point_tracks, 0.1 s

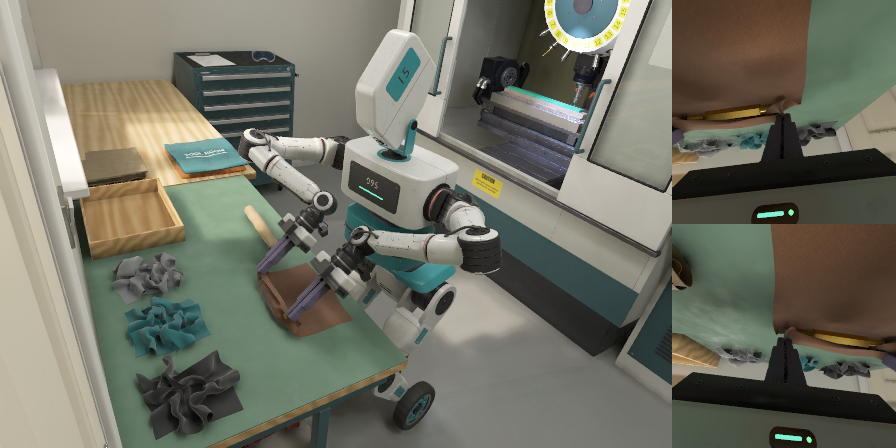R -210 126 1298, -70 72 0, 50 48 -72, 2. L -108 226 1147, -70 71 0, 50 48 -72, 2. Base. Camera 837, 8 -85 -51
0: (290.7, 237.0, 1.298)
1: (259.9, 265.2, 1.306)
2: (262.9, 269.4, 1.290)
10: (325.6, 278.8, 1.147)
11: (294.2, 315.7, 1.139)
12: (290.4, 310.2, 1.155)
base: (0.000, 0.000, 0.000)

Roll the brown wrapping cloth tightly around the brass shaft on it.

0: (291.9, 238.1, 1.301)
1: (261.0, 266.1, 1.308)
2: (263.7, 270.1, 1.293)
10: (326.5, 279.8, 1.150)
11: (294.9, 316.4, 1.142)
12: (291.3, 311.2, 1.157)
